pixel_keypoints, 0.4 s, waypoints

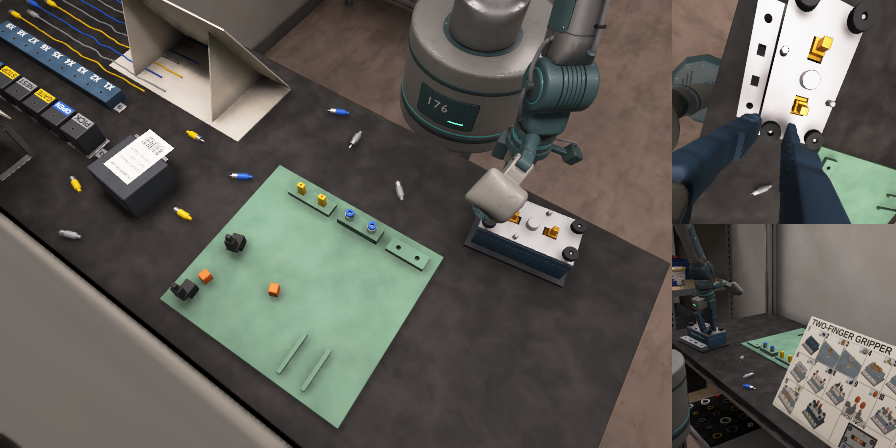R 295 -46 845, -5 59 81, -47 70 -54, 30. Base. Camera 810, -1 -49 -87

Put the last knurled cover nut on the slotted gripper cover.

R686388498661446498675476495 B500500500
